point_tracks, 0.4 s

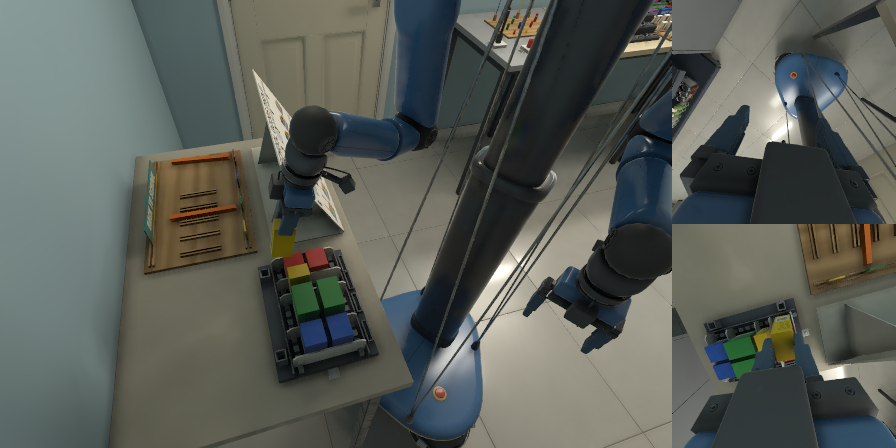R -101 -3 733, -30 64 71, -19 -77 61, 29. L 400 183 662, -3 66 75, -76 -51 41, 94. Base. Camera 762, 3 -65 -76
0: (297.6, 177.6, 0.648)
1: (285.5, 231.1, 0.718)
2: (282.8, 212.0, 0.748)
10: (594.9, 290.1, 0.572)
11: (526.7, 305.7, 0.686)
12: (590.7, 345.0, 0.639)
base: (0.000, 0.000, 0.000)

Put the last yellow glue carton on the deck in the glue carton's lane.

0: (323.8, 174.9, 0.665)
1: (318.5, 227.4, 0.740)
2: (314.8, 210.3, 0.769)
10: (594.6, 290.4, 0.571)
11: (526.4, 306.0, 0.685)
12: (590.4, 345.3, 0.639)
